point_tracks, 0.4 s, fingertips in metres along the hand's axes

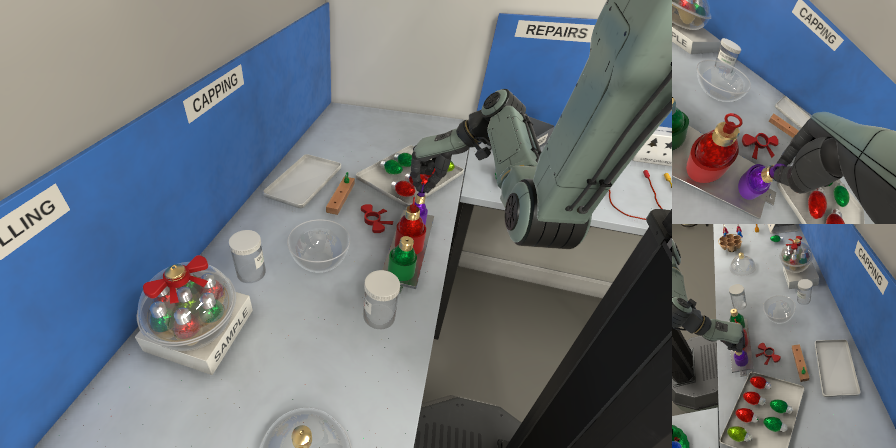R 228 -98 1027, -4 74 67, -91 -30 28, 0, tips 19 51 148, 22 67 150, 8 53 80, -13 51 70. Base. Camera 713, -1 -77 -64
0: (433.1, 144.4, 0.947)
1: (427.3, 186.2, 1.024)
2: (419.8, 184.0, 1.030)
3 thumb: (0.019, 0.051, 0.148)
4 index: (0.022, 0.067, 0.150)
5 middle: (0.008, 0.053, 0.080)
6 ring: (-0.013, 0.051, 0.070)
base: (0.000, 0.000, 0.000)

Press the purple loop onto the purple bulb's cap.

0: (433.0, 144.5, 0.947)
1: (428.0, 186.5, 1.024)
2: (419.0, 183.9, 1.031)
3 thumb: (0.019, 0.041, 0.148)
4 index: (0.021, 0.073, 0.150)
5 middle: (0.008, 0.053, 0.085)
6 ring: (-0.013, 0.049, 0.079)
